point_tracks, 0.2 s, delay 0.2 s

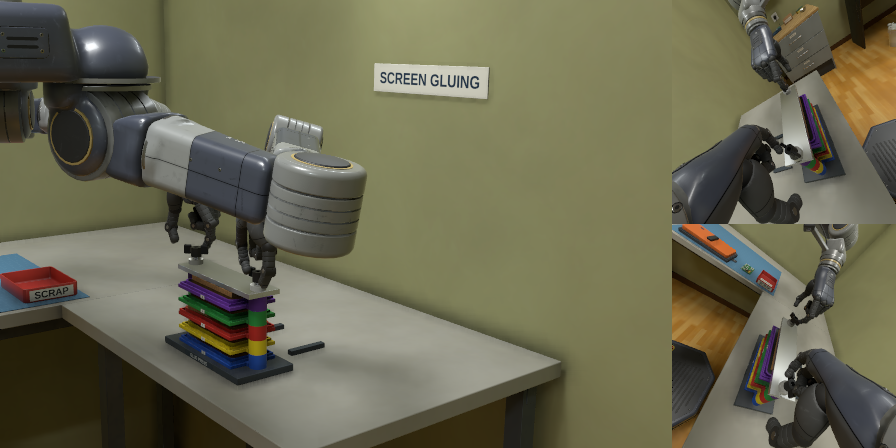R -121 76 1238, -2 98 20, -41 -19 89, 41, tips 15 8 119, 15 85 120, 6 44 74, -10 40 66, -22 40 59. L -251 31 1444, -1 98 20, -81 -13 57, 41, tips 15 -7 119, 15 -84 119, 6 -44 74, -10 -40 66, -22 -39 59. Base. Camera 500, 2 -98 -20
0: (253.7, 194.6, 1.214)
1: (260.7, 279.4, 1.211)
2: (247.1, 269.2, 1.265)
3: (0.015, 0.008, 0.119)
4: (0.015, 0.085, 0.120)
5: (0.006, 0.044, 0.074)
6: (-0.010, 0.040, 0.066)
7: (-0.022, 0.040, 0.059)
10: (188.5, 172.1, 1.419)
11: (177.6, 238.2, 1.461)
12: (202.9, 243.2, 1.426)
13: (0.015, -0.007, 0.119)
14: (0.015, -0.084, 0.119)
15: (0.006, -0.044, 0.074)
16: (-0.010, -0.040, 0.066)
17: (-0.022, -0.039, 0.059)
base: (0.000, 0.000, 0.000)

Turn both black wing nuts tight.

0: (272.2, 193.4, 1.225)
1: (280.1, 277.4, 1.223)
2: (264.0, 267.2, 1.277)
4: (0.015, 0.088, 0.120)
5: (0.006, 0.043, 0.074)
10: (178.7, 174.2, 1.395)
11: (166.8, 241.4, 1.436)
12: (194.1, 246.5, 1.403)
14: (0.015, -0.089, 0.119)
16: (-0.010, -0.040, 0.065)
17: (-0.021, -0.039, 0.059)
